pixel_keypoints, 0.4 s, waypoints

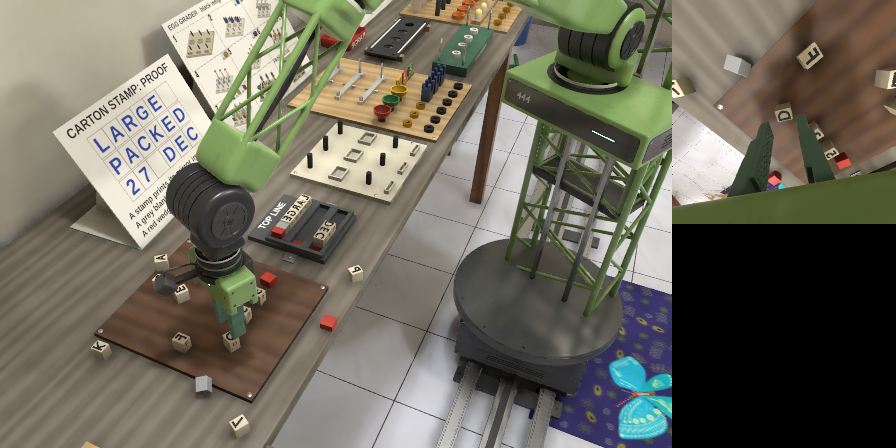R -162 160 957, 1 77 64, -63 -50 60, 30. Base. Camera 1611, 0 -77 -64

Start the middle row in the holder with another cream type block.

R389594526406687524389659523 B500500500
